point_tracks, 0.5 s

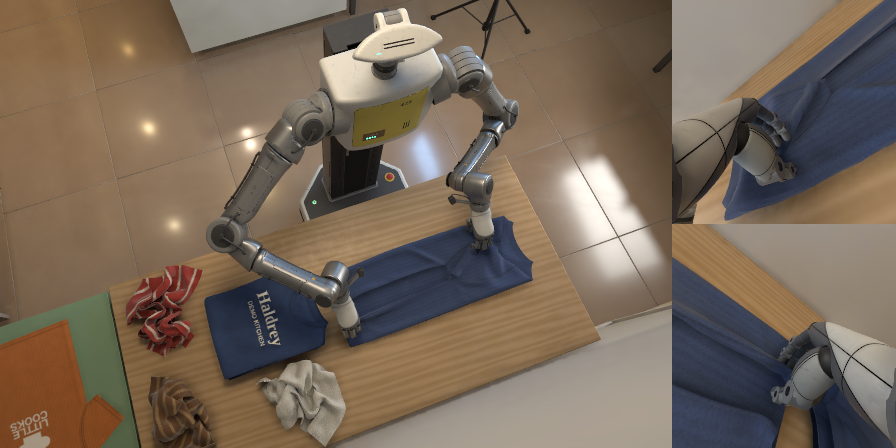R 46 315 1622, 0 33 94, 33 89 -31, 36, tips 14 25 134, 25 76 136, 6 77 136, -11 77 132. L 472 46 1713, 0 33 94, -34 -89 31, 35, tips 14 -25 134, 25 -76 135, 6 -77 135, -11 -77 132. Base. Camera 2459, 0 -33 -94
0: (350.0, 312.9, 1.509)
1: (346.0, 310.8, 1.630)
2: (351.9, 326.9, 1.613)
3: (0.014, 0.025, 0.134)
4: (0.025, 0.076, 0.136)
5: (0.006, 0.077, 0.136)
6: (-0.011, 0.077, 0.132)
10: (480.5, 224.9, 1.599)
11: (467.4, 229.1, 1.721)
12: (474.2, 243.4, 1.704)
13: (0.014, -0.025, 0.134)
14: (0.025, -0.076, 0.135)
15: (0.006, -0.077, 0.135)
16: (-0.011, -0.077, 0.132)
base: (0.000, 0.000, 0.000)

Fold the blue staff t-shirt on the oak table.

0: (347.2, 304.0, 1.512)
1: (343.4, 302.4, 1.634)
2: (349.2, 318.4, 1.616)
3: (0.014, 0.024, 0.134)
4: (0.025, 0.077, 0.136)
10: (477.3, 215.6, 1.604)
11: (464.4, 220.3, 1.726)
12: (471.1, 234.5, 1.709)
